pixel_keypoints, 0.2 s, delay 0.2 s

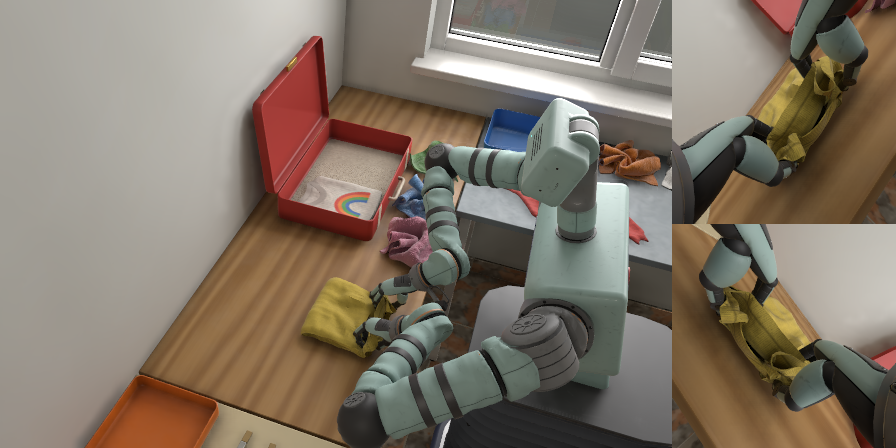R 117 198 1521, -18 70 69, -97 -22 -3, 5, tips 14 36 99, 17 53 103, 4 55 103. L 79 270 1437, -18 70 69, 84 48 -27, 7, tips 14 -34 101, 17 -52 103, 3 -55 104. Base. Camera 1171, 4 -74 -67

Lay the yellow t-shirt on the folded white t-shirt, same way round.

R559575501551626501542624501t502517493i500484495m500492499 L544630502536683503528676501t500490497i500509498m500506499 B500500500
